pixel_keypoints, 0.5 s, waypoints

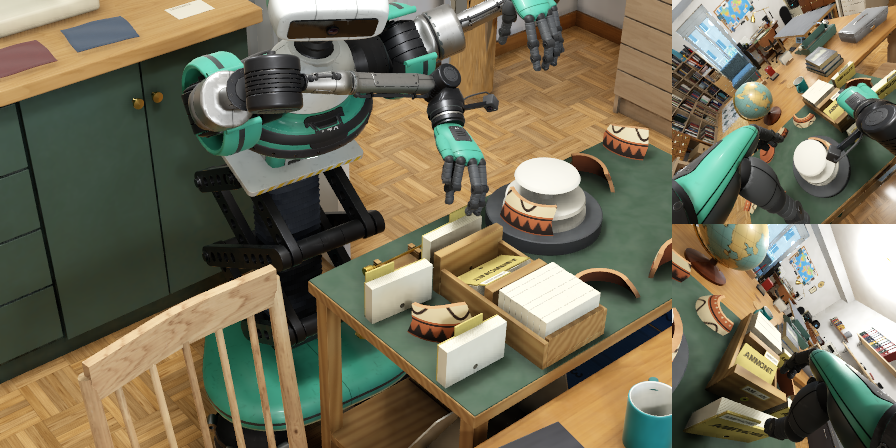R 221 -38 1972, -11 97 21, 40 24 -88, 67, tips 15 6 125, 23 88 126, 7 88 125, -10 40 65, -21 39 59. L 336 -314 2034, 2 82 57, -46 -50 73, 96, tips 15 12 123, 21 -106 124, 4 -106 125, -13 -107 122, -28 -104 102. Base. Camera 1235, -2 -82 -57

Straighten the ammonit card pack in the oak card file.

R635392461630475475634507470t500499500i500501500m500501500r500500501l500500500 L688150500 B500500500
